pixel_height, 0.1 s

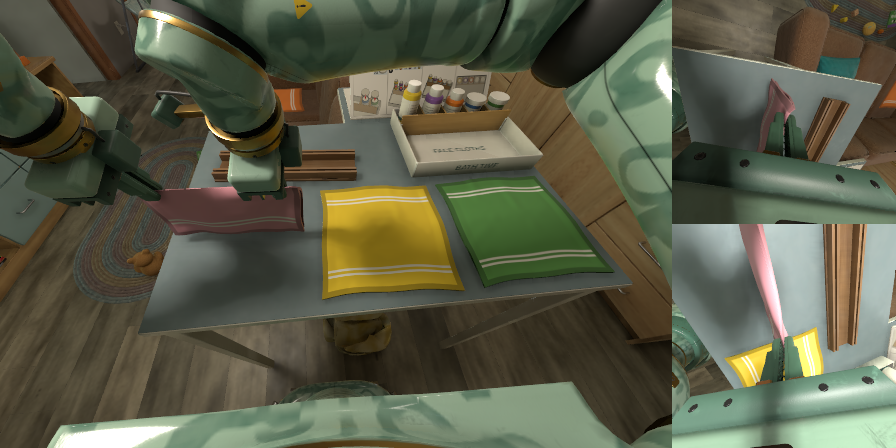R -87 263 252, -1 96 28, -5 -28 96, 4. L -279 262 245, -1 96 29, -5 -29 95, 4. Base. Head -4 55. Camera 410, 0 82 57, 100 0 0

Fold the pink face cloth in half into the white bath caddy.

R278181153508498500498 L147185154508498501497 E501500
